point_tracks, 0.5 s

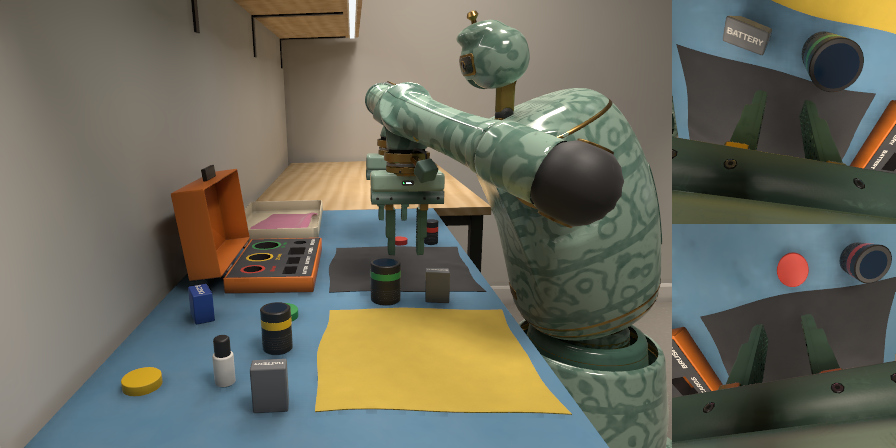R 116 -21 1026, 0 97 25, 100 1 -5, 35. L 112 36 806, 2 97 23, -100 1 4, 34. Base. Camera 1087, -3 -97 -24
0: (393.5, 154.1, 0.996)
1: (378.2, 212.8, 1.027)
2: (405.1, 213.2, 1.024)
10: (405.6, 171.1, 0.779)
11: (387.8, 245.7, 0.807)
12: (421.6, 245.5, 0.805)
base: (0.000, 0.000, 0.000)

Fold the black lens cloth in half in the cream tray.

0: (396.9, 179.8, 1.002)
1: (383.3, 237.8, 1.032)
2: (410.0, 237.6, 1.029)
10: (407.3, 202.9, 0.791)
11: (389.6, 275.3, 0.819)
12: (423.0, 275.1, 0.817)
